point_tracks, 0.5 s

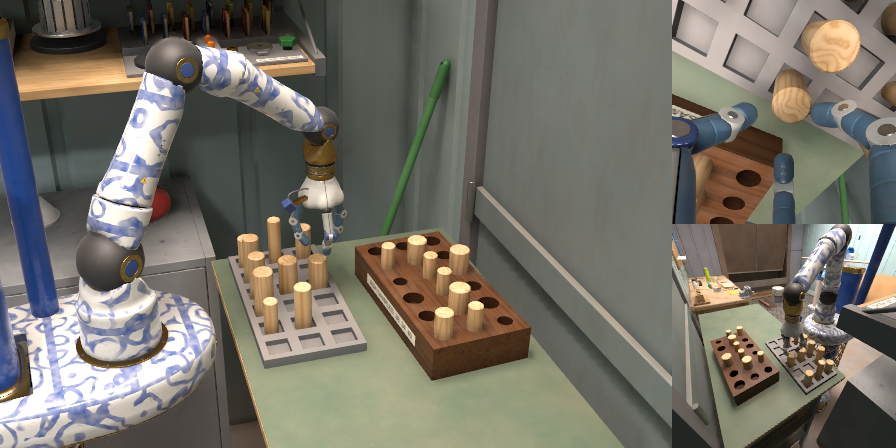R -29 35 1758, 1 88 47, -29 -45 84, 49, tips 0 -32 147, 28 16 146, -28 16 146. Base. Camera 989, 0 -88 -48
0: (320.0, 187.1, 1.701)
1: (325.5, 248.0, 1.729)
2: (316.2, 232.2, 1.787)
3: (0.000, -0.032, 0.147)
4: (0.028, 0.016, 0.146)
5: (-0.028, 0.016, 0.146)
base: (0.000, 0.000, 0.000)

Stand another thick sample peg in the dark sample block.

0: (315.7, 194.8, 1.711)
1: (320.9, 255.3, 1.738)
2: (311.9, 239.3, 1.796)
